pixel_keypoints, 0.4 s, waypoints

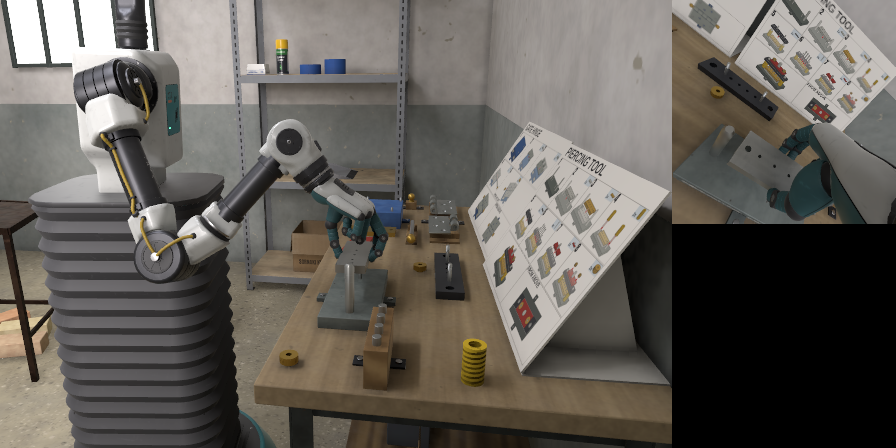R 31 49 935, 1 96 28, 99 3 -16, 44, tips 15 22 125, 23 81 125, 6 80 125, -10 42 56, -22 42 51. Base. Camera 411, -1 -96 -28

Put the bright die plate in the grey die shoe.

R516457506503553504530555507t503535487i499483497m500482495r500499501l500500500 B500500501
